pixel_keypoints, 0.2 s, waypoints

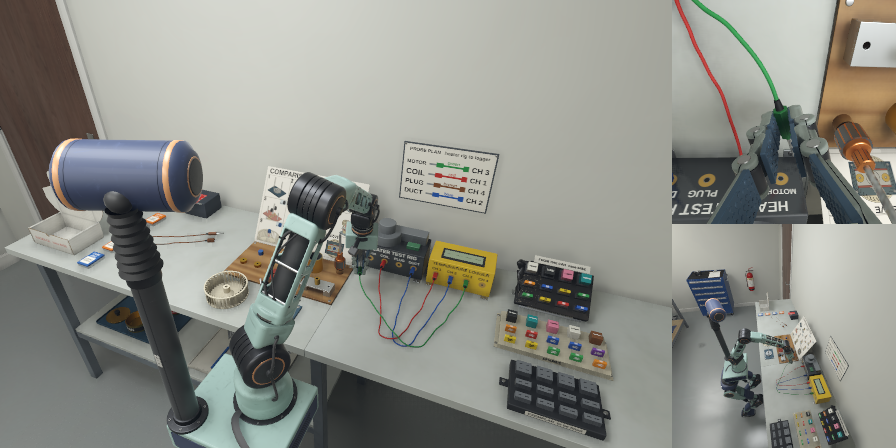R 79 143 1316, 1 71 70, -100 -5 7, 12. Base. Camera 909, 0 -85 -53

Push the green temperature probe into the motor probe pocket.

R525521532529557528523557531 B500500500
